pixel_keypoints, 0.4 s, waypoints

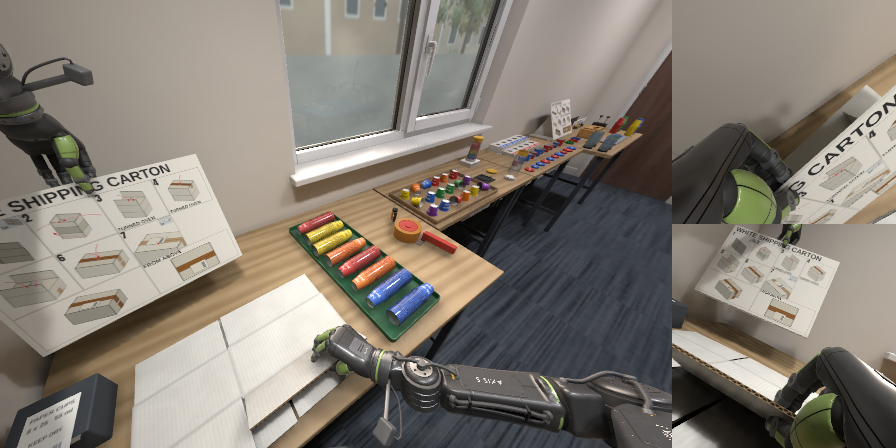R -42 303 508, -64 50 58, -58 -81 6, 0, tips 18 35 123, 21 49 124, 6 49 124, -13 48 122, -27 48 109. L -499 -75 453, 20 92 35, 54 20 -82, 0, tips 15 -38 123, 21 -50 125, 4 -50 125, -13 -47 122, -27 -48 109. Base. Head -5 38. Camera 618, 0 -79 -61

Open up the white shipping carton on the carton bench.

R517683501483702500478691500t503531484i497478487m499488492r500500500l500500500 L221362526256454523259452523t502468483i498526484m501503498r501505497l499499501 E500500
